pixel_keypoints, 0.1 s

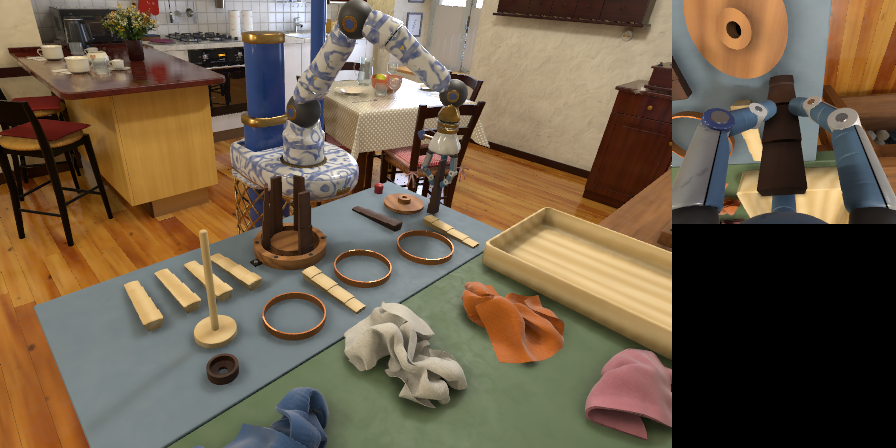R 305 -129 1267, -4 87 48, 99 -3 13, 17, tips 0 -18 147, 16 5 147, -13 7 148. Base. Camera 598, 4 -87 -49

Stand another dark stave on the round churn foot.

R609366493598426494605426492t500504498i493505499m516490490 B500500500
